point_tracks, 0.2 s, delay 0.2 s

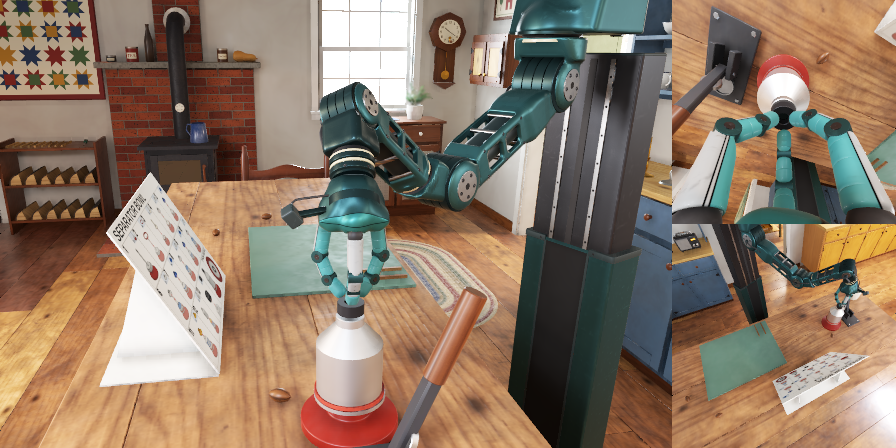R 21 89 731, -1 95 31, -6 -31 95, 16, tips 0 -16 152, 14 8 153, -15 8 152. Base. Camera 525, 0 -95 -31
0: (351.7, 203.8, 0.693)
1: (351.5, 294.0, 0.714)
2: (349.2, 282.5, 0.748)
3: (0.000, -0.016, 0.152)
4: (0.014, 0.008, 0.153)
5: (-0.015, 0.008, 0.152)
base: (0.000, 0.000, 0.000)

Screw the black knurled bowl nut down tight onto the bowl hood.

0: (351.0, 203.3, 0.693)
1: (359.7, 291.8, 0.718)
2: (339.7, 283.9, 0.742)
3: (0.000, -0.017, 0.153)
5: (-0.014, 0.008, 0.152)
